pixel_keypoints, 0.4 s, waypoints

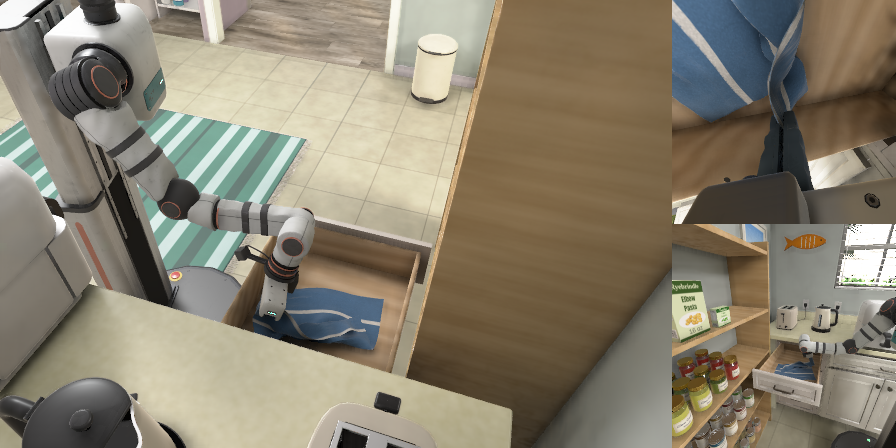R -163 187 1080, -40 76 52, 1 56 -83, 2. Camera 1699, 3 -71 -70

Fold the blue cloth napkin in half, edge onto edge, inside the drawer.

R445558524427611520427619525
